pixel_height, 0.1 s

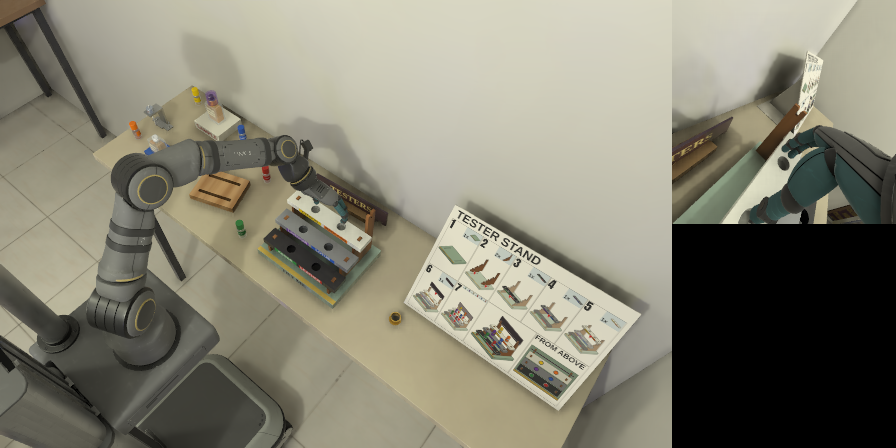R -11 1014 735, 9 99 13, 82 0 -57, 72, tips 13 -3 105, 17 81 106, 3 82 105. Base. Camera 1171, 0 83 56, 100 0 0

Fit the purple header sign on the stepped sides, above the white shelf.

R336200172494477503481t500511500i500489500m500489500 B500500500
